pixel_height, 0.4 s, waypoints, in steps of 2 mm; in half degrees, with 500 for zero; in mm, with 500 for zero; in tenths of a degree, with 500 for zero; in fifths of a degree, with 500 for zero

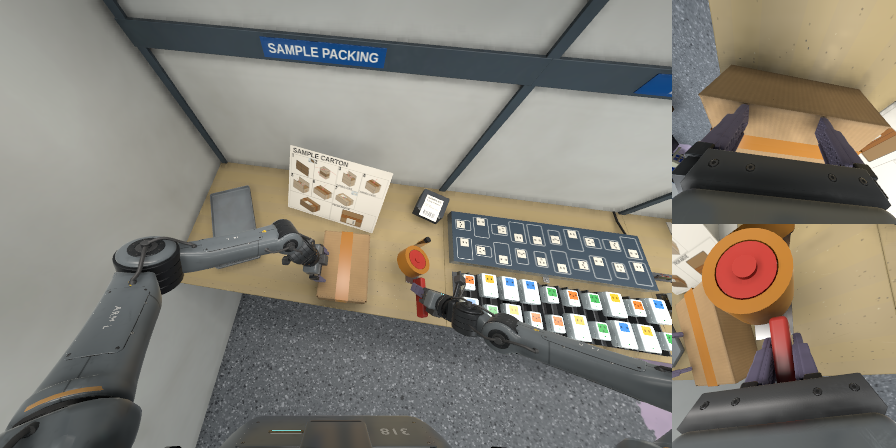R 291 817 97, -26 85 47, 90 38 -20, 26. L -49 845 184, 28 96 -3, 11 0 99, 94. Base. Head 0 67. Camera 1764, 0 92 39, 100 0 0

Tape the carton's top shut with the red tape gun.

R424272455517481459474 L322266457500499501501 B500500500
